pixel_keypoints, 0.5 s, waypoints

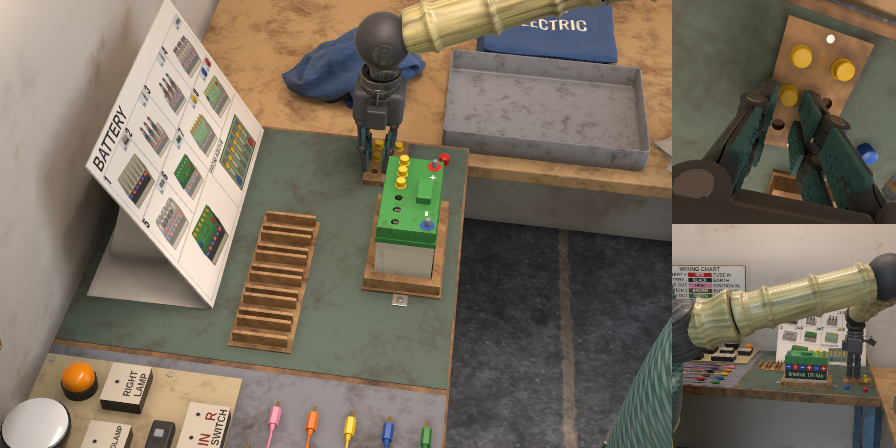R 69 -116 1685, -1 71 70, 99 11 -10, 21. Camera 1133, 2 -71 -70

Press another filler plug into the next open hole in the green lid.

R542305497533390496545392497
